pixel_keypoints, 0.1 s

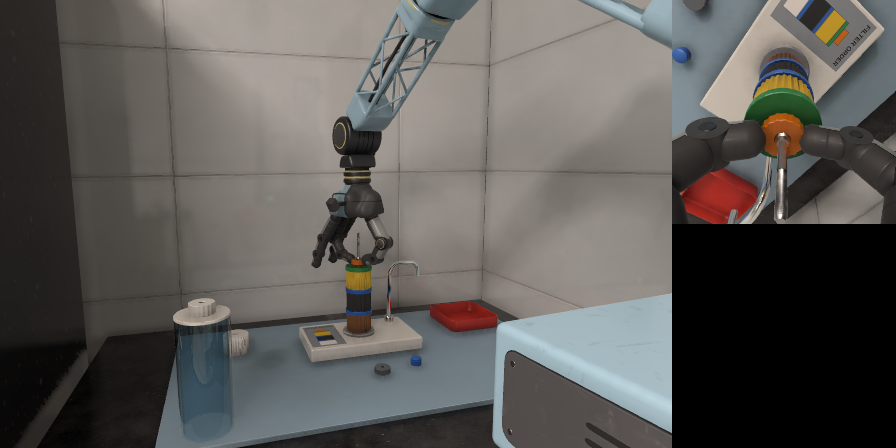R 49 86 978, 2 99 13, -77 -7 63, 22, tips 0 -25 157, 30 98 176, 0 21 159, -30 98 175. Camera 415, -1 -99 -13

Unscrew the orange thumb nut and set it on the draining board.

R521477500527558504517556495t500517491i500499500m500470482r500498501
